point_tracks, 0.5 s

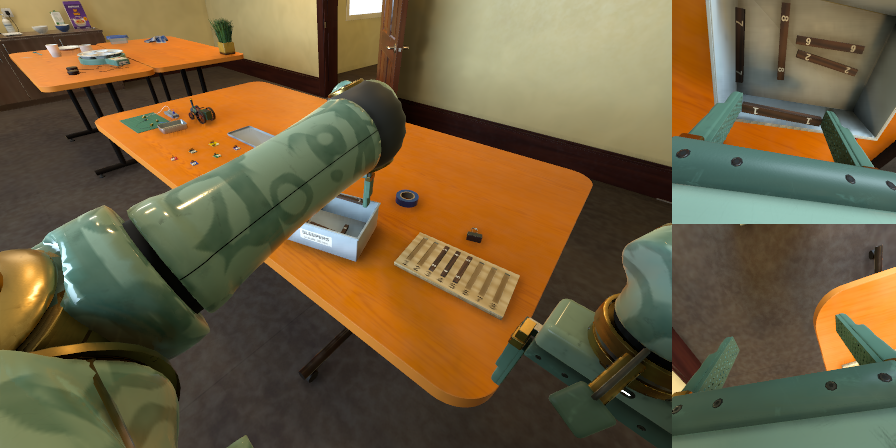R 224 192 298, 1 78 62, -66 -46 59, 110. L 26 -68 716, 0 77 63, -88 -30 36, 89. Camera 1224, 0 -78 -63
0: (636.3, 355.6, 0.223)
1: (644.7, 480.4, 0.260)
2: (497.2, 367.8, 0.336)
10: (347.7, 147.6, 0.640)
11: (326.1, 188.7, 0.736)
12: (367.2, 200.9, 0.696)

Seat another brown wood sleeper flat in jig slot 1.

0: (635.4, 355.1, 0.223)
1: (643.9, 479.8, 0.260)
2: (496.8, 367.5, 0.337)
10: (373.7, 142.7, 0.604)
11: (354.2, 182.2, 0.714)
12: (380.9, 205.4, 0.643)
